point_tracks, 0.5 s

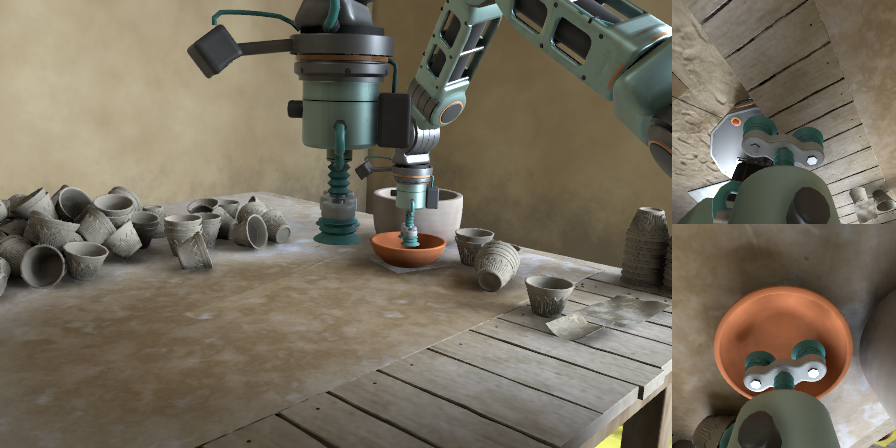R 129 29 1176, -3 97 22, 0 -22 97, 40. L 1 5 469, -2 98 22, 0 -22 98, 40. Camera 323, 2 -98 -22
0: (411.0, 172.6, 1.149)
1: (409.4, 243.7, 1.146)
2: (405.8, 235.3, 1.205)
10: (340.7, 55.8, 0.443)
11: (336.8, 221.1, 0.498)
12: (336.6, 240.4, 0.439)

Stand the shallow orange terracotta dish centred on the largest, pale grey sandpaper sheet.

0: (422.6, 112.3, 1.106)
1: (421.1, 186.0, 1.103)
2: (416.8, 180.3, 1.162)
10: (341.0, 55.9, 0.442)
11: (337.0, 221.1, 0.498)
12: (336.9, 240.5, 0.439)
